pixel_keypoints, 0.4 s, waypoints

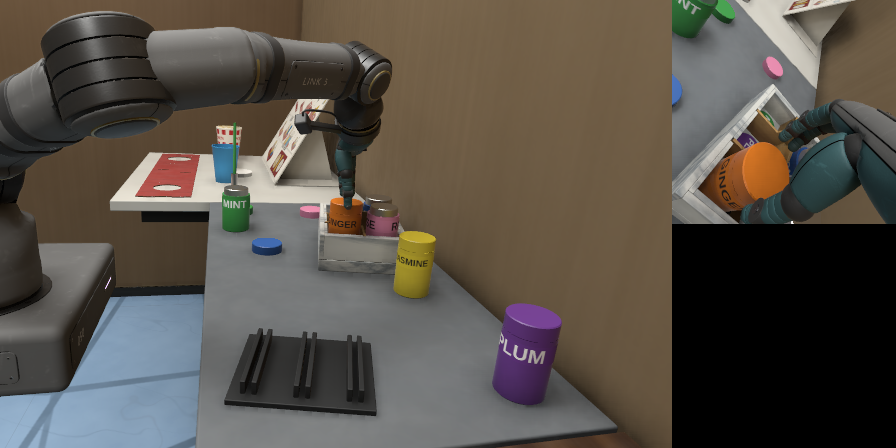R 17 -46 774, 0 95 31, -2 -31 95, 64, tips 13 0 105, 18 77 106, 3 77 106. Base. Camera 293, 7 -95 -29

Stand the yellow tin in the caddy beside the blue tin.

R543313436533442438543428436t500501500i500500500m500500500 B500500500
